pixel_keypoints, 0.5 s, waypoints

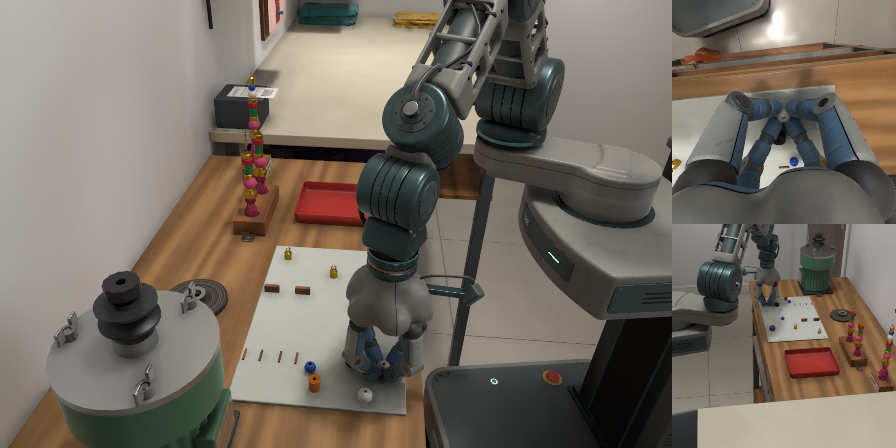R 63 186 707, -1 85 53, -83 29 -48, 14, tips 0 -17 157, 16 0 157, 0 16 157, -16 0 157. Base. Camera 555, 1 -85 -53

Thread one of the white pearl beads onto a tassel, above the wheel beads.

R544550499545654495533663504t500502499i496500498m500496498r505500498 B500500500
